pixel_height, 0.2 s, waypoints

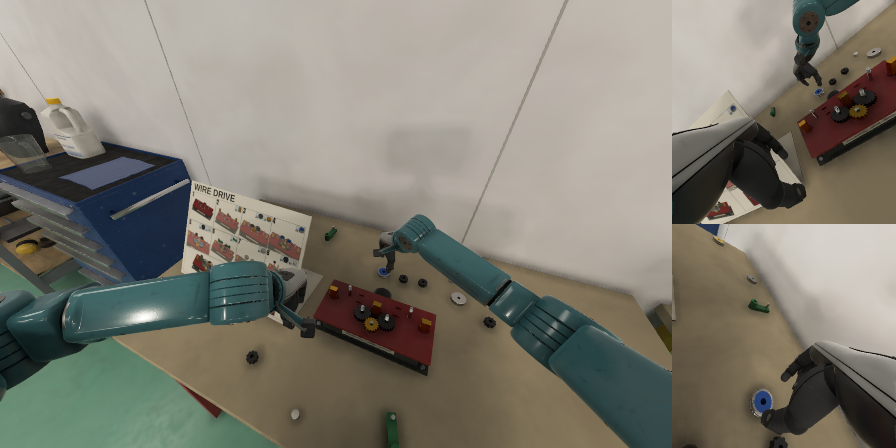R 153 540 514, 0 100 -1, -11 1 99, 31, tips 15 15 124, 15 79 125, 7 44 74. L -82 439 281, -1 100 1, -21 1 -98, 27, tips 15 -18 124, 15 -76 126, 6 -44 74. Base. Camera 601, 0 61 79, 100 0 0

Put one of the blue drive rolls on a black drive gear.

R385261057501500500500t500500500i500500500m500500500 L267312165499493500500t500500500i500500500m500500500 B500500500
